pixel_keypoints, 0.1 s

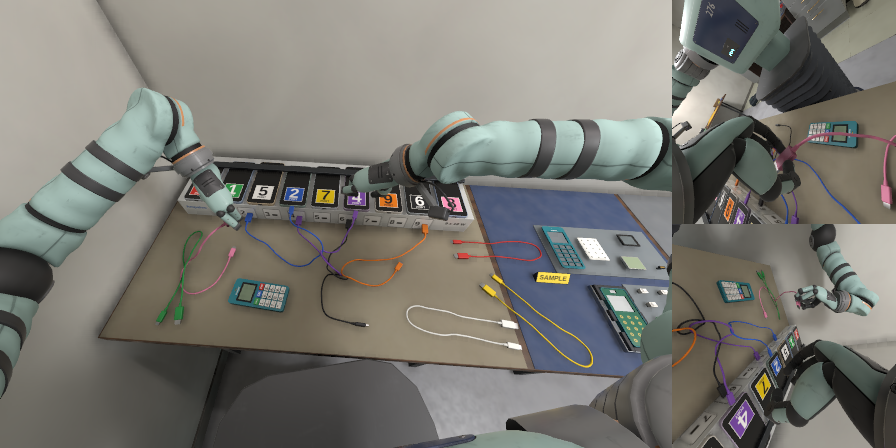R 57 -59 488, -1 18 98, -100 -4 -1, 13, tips 14 22 91, 15 57 92, 5 36 63. L -206 -5 481, 5 51 86, -69 -60 40, 5, tips 14 -27 90, 15 -52 91, 5 -38 53. Base. Head -9 46. Camera 1328, 2 -58 -82

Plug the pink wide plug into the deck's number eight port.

R537421500533456500520455500t500500500i500500500m500500500 L365435492395490492400498497t501494498i501506497m500500500 B500500500
